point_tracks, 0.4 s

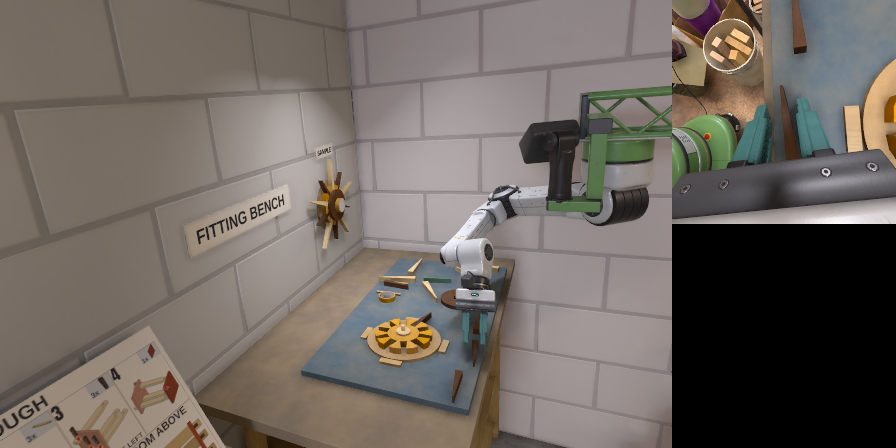R 349 290 1071, -12 95 -30, -93 -1 35, 29. Base. Camera 679, -9 -96 -28
0: (474.5, 290.7, 1.106)
1: (483.8, 339.1, 1.062)
2: (463.2, 337.0, 1.079)
base: (0.000, 0.000, 0.000)

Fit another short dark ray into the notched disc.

0: (474.6, 298.7, 1.112)
1: (483.7, 347.2, 1.068)
2: (463.2, 344.9, 1.086)
